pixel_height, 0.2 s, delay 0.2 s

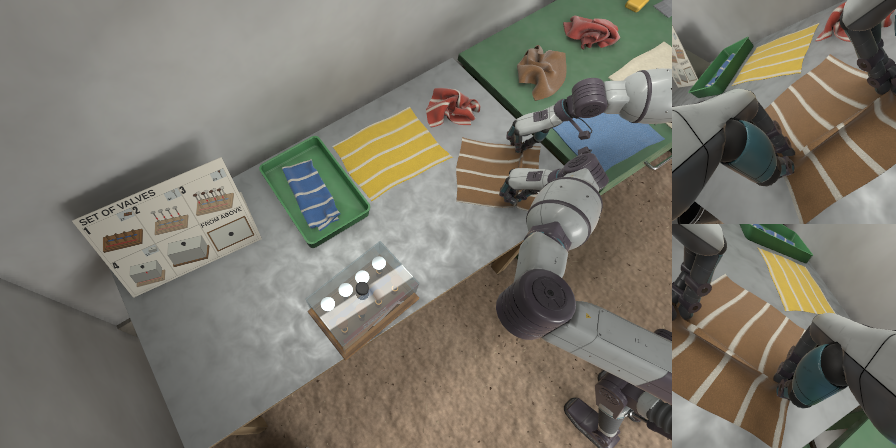R 520 1229 826, 1 100 0, -99 1 17, 0, tips 19 49 153, 29 63 155, 6 64 154. L 473 1229 647, 1 100 0, 94 -1 -35, 0, tips 22 -46 153, 30 -64 155, 6 -60 152. Base. Camera 1268, -6 91 42, 100 6 0

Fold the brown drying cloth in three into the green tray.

R521144050500500500500t506529488i499480492m501491496 L515193050500500500500t503469487i498522490m501505498 B500500500
